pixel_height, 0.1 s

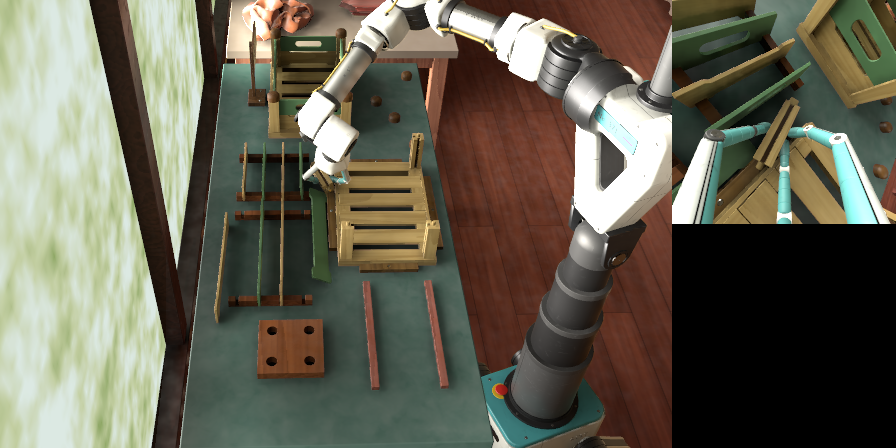R 8 1297 1474, -7 84 54, 90 -18 39, 22, tips 0 -29 202, 10 6 200, -9 6 201. Base. Camera 1328, 2 71 71, 100 -2 0

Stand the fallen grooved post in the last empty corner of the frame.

R326173037500500500485t500507499i500495499m501497500 B500500500
